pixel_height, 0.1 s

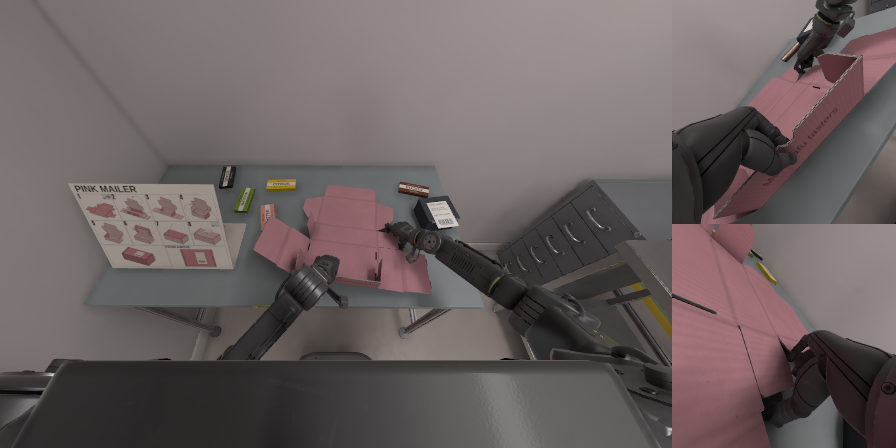R 208 723 422, -14 97 19, -55 -24 80, 29, tips 13 11 91, 13 67 91, 5 37 62, -8 34 56, -18 33 50. L -12 621 235, 2 100 1, -32 1 -95, 0, tips 14 -31 104, 17 -42 105, 6 -41 103, -10 -38 101, -24 -40 92. Base. Head 0 56. Camera 735, 0 83 56, 100 0 0

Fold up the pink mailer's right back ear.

R387235017500500500501t501500500i500500500m500500500r500500500l500500500 L331277104502500501500t502474488i499517492m498507496r500501499l500500500 B500500500
